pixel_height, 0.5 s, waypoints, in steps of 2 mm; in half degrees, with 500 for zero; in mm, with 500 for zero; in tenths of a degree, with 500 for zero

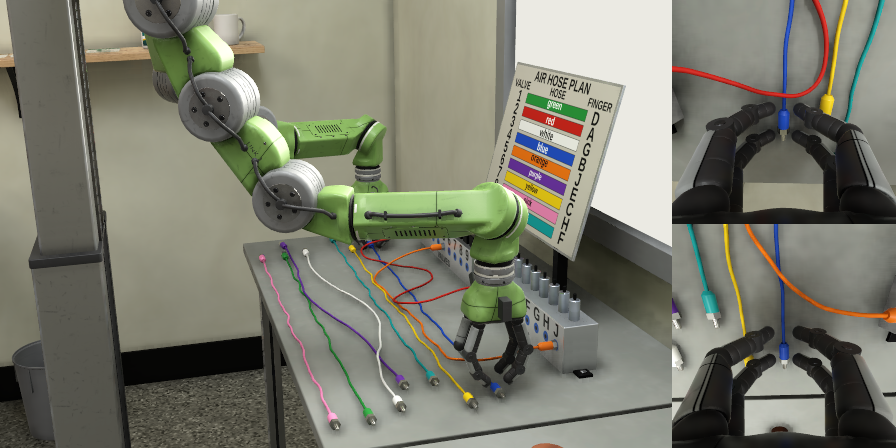R 219 599 1223, 0 100 0, 98 0 21, 19, tips 19 -18 147, 18 18 147, -18 18 147, -18 -18 147. L 57 613 1958, 0 100 1, -98 0 -21, 19, tips 18 18 147, 18 -17 147, -18 -18 147, -18 18 147. Base. Camera 1429, -1 28 96, 100 4 0

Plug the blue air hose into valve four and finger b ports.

R492379407500500500501t500500500i500501499m500500500r500500499 L371242408500500500501t500500500i500500500m500500500r500501500 B500500500
